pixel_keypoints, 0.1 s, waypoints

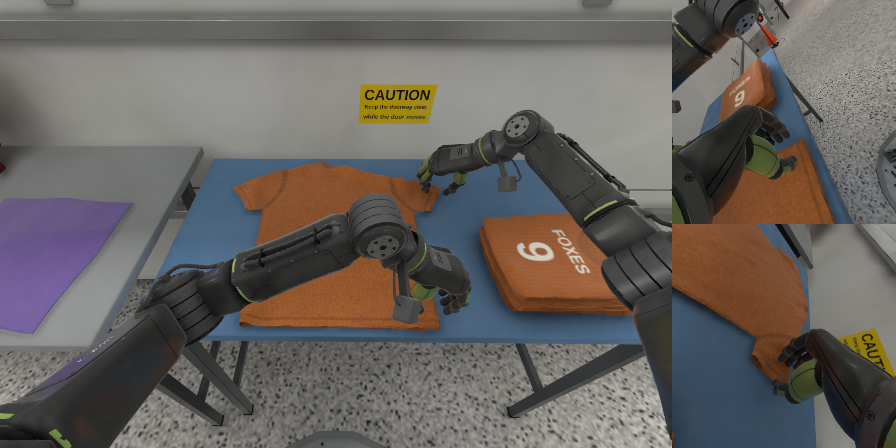R 241 -83 718, 3 46 89, -96 -24 15, 30, tips 15 25 124, 21 69 125, 4 69 125, -12 70 122, -28 72 109. L 164 140 507, 4 68 73, -100 7 0, 30, tips 15 -24 125, 21 -69 126, 4 -69 125, -13 -70 122, -28 -72 110. Base. Head 0 47. Camera 1270, 0 -68 -73

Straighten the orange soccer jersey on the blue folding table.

R613407521610458517586450518t500500500i500500500m500501500l500499500 L614577533581634529613632528t500500500i500500500m500499500r500500500l499500500 B500500500 E495501
